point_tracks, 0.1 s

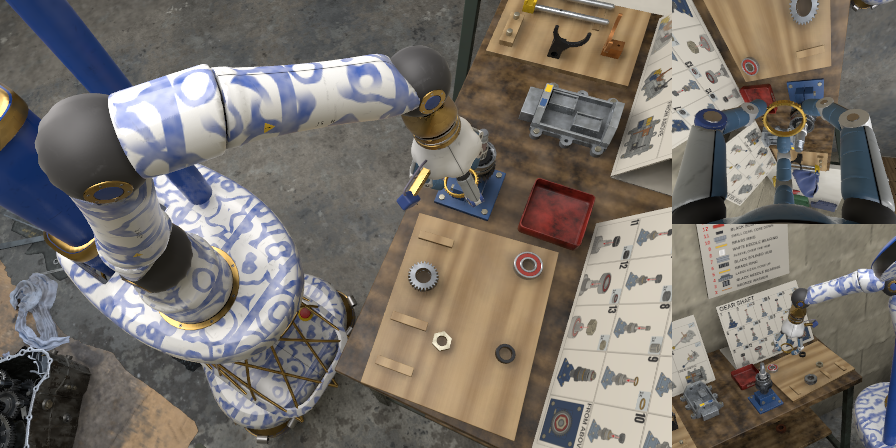R 187 -64 753, 40 35 85, -38 -78 50, 47, tips 0 -31 146, 27 16 146, -28 16 146. Base. Camera 919, -13 -40 -91
0: (441.7, 140.8, 0.651)
1: (470.6, 197.0, 0.736)
2: (448.2, 164.1, 0.770)
3: (0.000, -0.031, 0.146)
4: (0.027, 0.016, 0.146)
5: (-0.028, 0.016, 0.146)
base: (0.000, 0.000, 0.000)

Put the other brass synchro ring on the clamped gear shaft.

0: (467.8, 103.5, 0.658)
1: (480.9, 162.3, 0.752)
2: (464.1, 136.7, 0.776)
3: (0.000, -0.020, 0.143)
4: (0.014, 0.008, 0.141)
5: (-0.015, 0.009, 0.142)
